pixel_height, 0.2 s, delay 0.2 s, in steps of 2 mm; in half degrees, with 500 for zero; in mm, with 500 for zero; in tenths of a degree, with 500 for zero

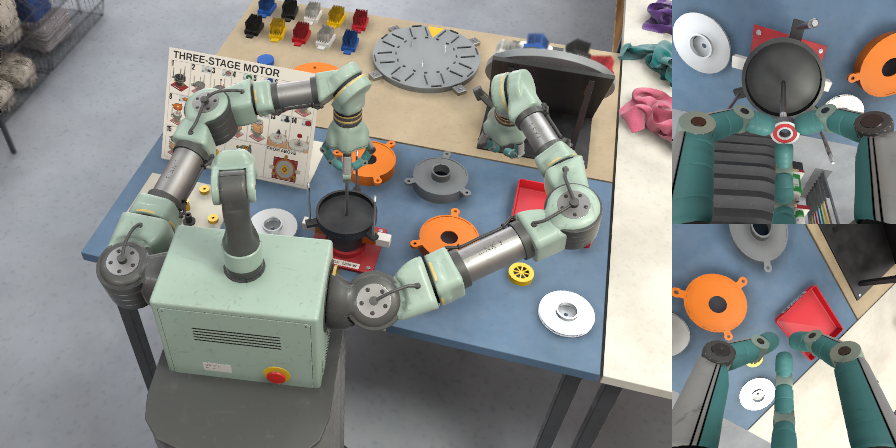R 360 1103 1247, 12 91 39, 99 -15 7, 12, tips 0 -14 147, 13 7 146, -12 7 147. L 21 1162 1229, 0 100 0, 88 0 48, 20, tips 0 19 132, 15 -9 132, -15 -9 132. Base. Camera 2211, 0 74 68, 100 0 0

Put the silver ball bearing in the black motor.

R502145554500500500499t500500500i500500500m500500500 L345175519501499500485t500495497i492504495m507504495 B500500500
